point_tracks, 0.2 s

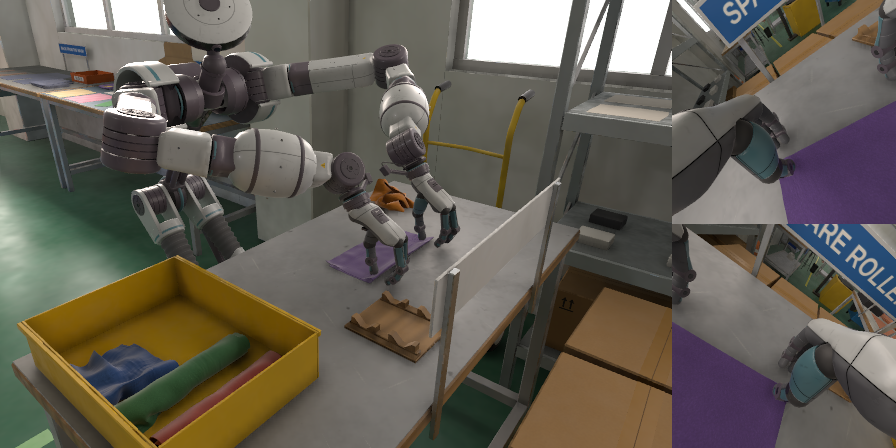R 113 112 1151, -3 90 43, 78 29 -55, 30, tips 21 33 153, 30 83 154, 6 83 154. L 259 35 1320, -3 90 44, -78 -29 55, 30, tips 22 -33 153, 30 -83 154, 6 -83 154. Base. Camera 1465, 1 -91 -42
0: (386.2, 224.6, 1.099)
1: (373.7, 266.6, 1.165)
2: (391.4, 273.9, 1.137)
3: (0.021, 0.033, 0.153)
4: (0.030, 0.083, 0.154)
5: (0.006, 0.083, 0.154)
10: (435.2, 195.2, 1.267)
11: (421.9, 233.1, 1.333)
12: (438.4, 238.8, 1.306)
13: (0.022, -0.033, 0.153)
14: (0.030, -0.083, 0.154)
15: (0.006, -0.083, 0.154)
base: (0.000, 0.000, 0.000)

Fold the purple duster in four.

0: (388.1, 224.6, 1.095)
1: (376.2, 267.1, 1.160)
2: (394.1, 274.1, 1.132)
3: (0.021, 0.032, 0.153)
4: (0.030, 0.083, 0.155)
10: (437.1, 195.0, 1.264)
11: (424.4, 233.5, 1.329)
12: (440.9, 238.8, 1.301)
15: (0.006, -0.084, 0.154)
